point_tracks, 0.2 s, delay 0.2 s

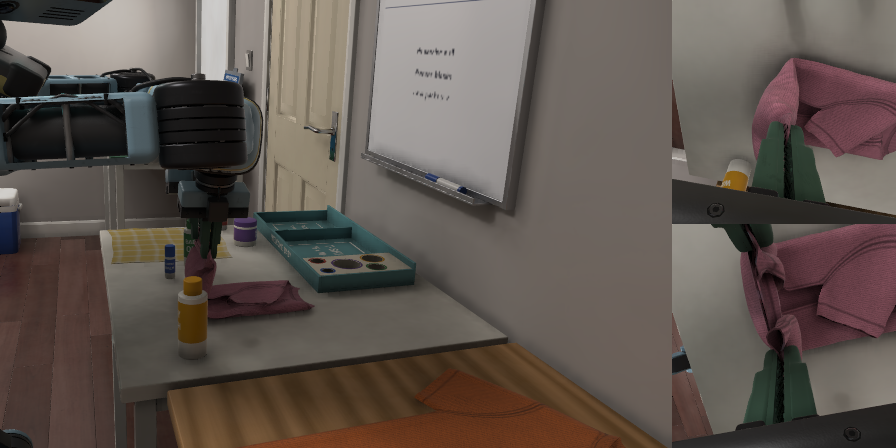R -221 45 1074, -17 89 42, 92 -1 39, 3. L -257 16 1160, 2 100 0, 92 -2 38, 3. Base. Camera 1248, 7 -96 -26
0: (213.9, 185.9, 1.023)
1: (200.9, 249.3, 1.069)
2: (214.4, 249.0, 1.078)
10: (196.3, 167.7, 1.160)
11: (204.0, 231.5, 1.164)
12: (191.4, 231.8, 1.155)
base: (0.000, 0.000, 0.000)

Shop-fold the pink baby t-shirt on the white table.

0: (237.9, 184.2, 1.038)
1: (222.9, 246.7, 1.083)
2: (234.2, 246.9, 1.091)
10: (217.4, 166.5, 1.173)
11: (222.3, 229.9, 1.176)
12: (211.7, 229.9, 1.168)
